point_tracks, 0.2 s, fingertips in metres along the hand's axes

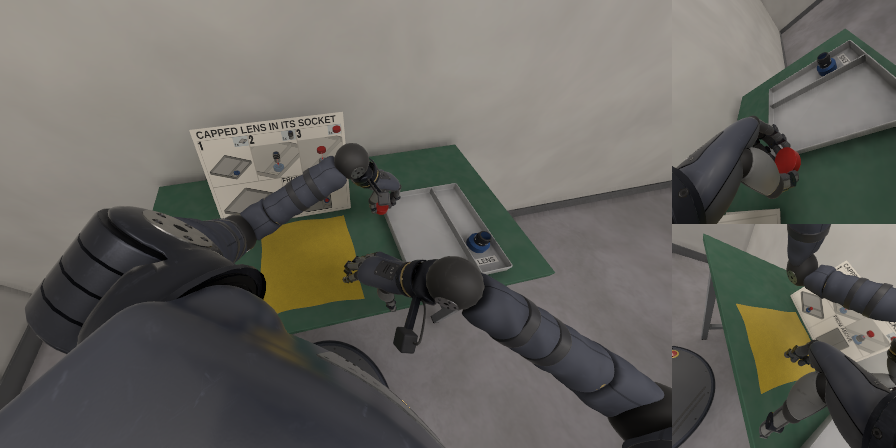R 74 151 517, 1 56 83, -81 -48 33, 96, tips 15 -12 123, 21 106 124, 4 106 125, -13 107 122, -28 104 102. L 132 -51 667, 0 56 83, -89 38 -26, 33, tips 16 -22 124, 21 -70 126, 3 -69 125, -12 -63 121, -27 -65 109. Base. Head 36 56. Camera 638, 0 -56 -83
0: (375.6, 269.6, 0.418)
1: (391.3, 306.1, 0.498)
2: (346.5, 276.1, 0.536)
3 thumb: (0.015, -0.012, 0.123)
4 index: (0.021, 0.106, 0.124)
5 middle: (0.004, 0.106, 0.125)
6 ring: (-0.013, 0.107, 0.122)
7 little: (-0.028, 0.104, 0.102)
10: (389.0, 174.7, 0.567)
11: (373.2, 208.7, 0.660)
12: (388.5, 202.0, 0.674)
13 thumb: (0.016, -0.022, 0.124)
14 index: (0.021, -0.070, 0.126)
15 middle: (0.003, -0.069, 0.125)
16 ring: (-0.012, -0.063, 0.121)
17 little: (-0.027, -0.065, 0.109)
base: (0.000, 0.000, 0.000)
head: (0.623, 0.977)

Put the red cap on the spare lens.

0: (375.7, 269.8, 0.417)
1: (391.4, 306.2, 0.498)
2: (346.5, 276.2, 0.536)
10: (411.9, 177.0, 0.562)
11: (394.7, 209.6, 0.657)
12: (405.7, 204.9, 0.666)
13 thumb: (0.018, -0.047, 0.117)
14 index: (0.021, -0.055, 0.122)
15 middle: (0.004, -0.059, 0.123)
